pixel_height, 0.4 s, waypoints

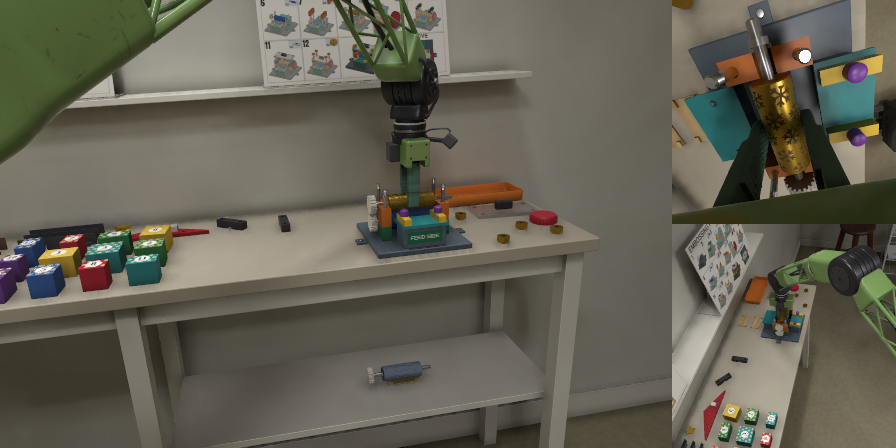R 136 308 1032, -1 100 0, 17 0 -98, 35. Base. Camera 382, -2 32 95, 100 5 0

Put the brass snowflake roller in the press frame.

R409203074500499500515 B500500500
